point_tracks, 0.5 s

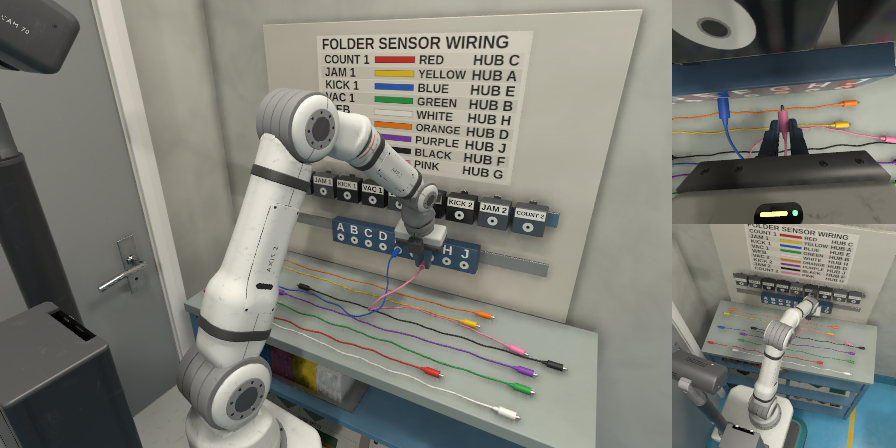R 217 95 1046, 20 72 67, 87 19 -46, 13. Base. Camera 671, -3 -90 -43
0: (418.9, 226.8, 0.966)
1: (415.7, 259.6, 1.054)
2: (428.7, 262.7, 1.038)
base: (0.000, 0.000, 0.000)

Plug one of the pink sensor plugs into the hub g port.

0: (419.7, 226.3, 0.972)
1: (418.9, 259.5, 1.057)
2: (426.8, 261.4, 1.047)
